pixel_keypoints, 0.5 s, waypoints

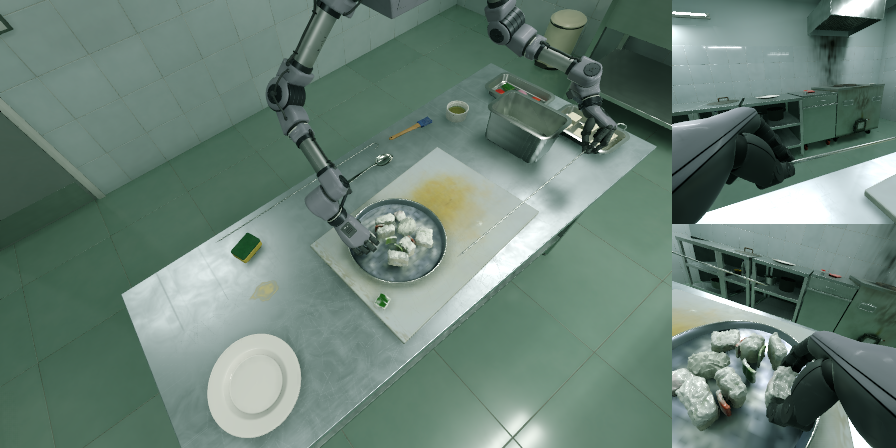R 105 47 1124, 40 30 86, 59 64 -50, 41, tips 15 18 124, 23 74 126, 5 74 125, -13 68 122, -33 69 109. L 817 -241 1129, -22 91 34, -52 -41 75, 0, tips 15 -39 124, 21 -50 125, 5 -47 124, -12 -43 56, -28 -41 51. Base. Camera 1061, -11 -54 -83

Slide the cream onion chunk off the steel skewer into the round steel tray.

R519514531525519530538540526t500499500i500501500m500501500r500501500l500501500 L767331500746387500753389500t502487496i500504498m500501500r500500500l500501500 B500500500
